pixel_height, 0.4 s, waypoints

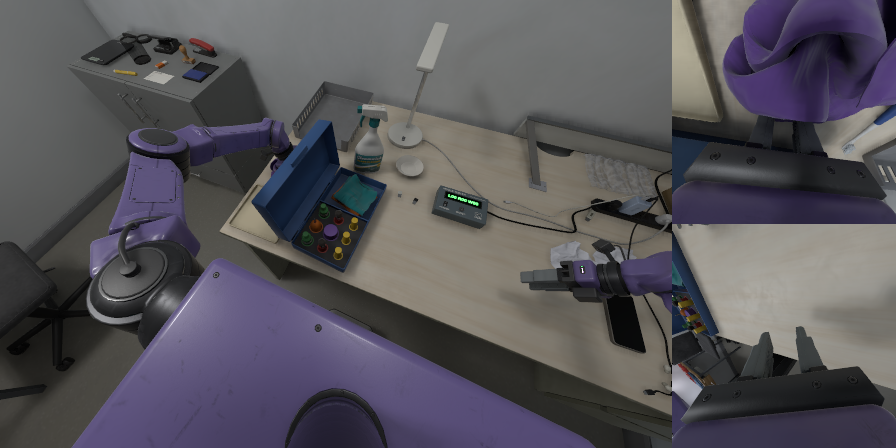R 501 576 141, -50 85 18, 80 53 -28, 34. L -131 680 559, 32 95 -8, 33 -3 94, 28. Base. Head 25 62. Camera 697, 0 88 47, 100 0 0

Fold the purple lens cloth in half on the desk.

R530280121 L302176016501500500488
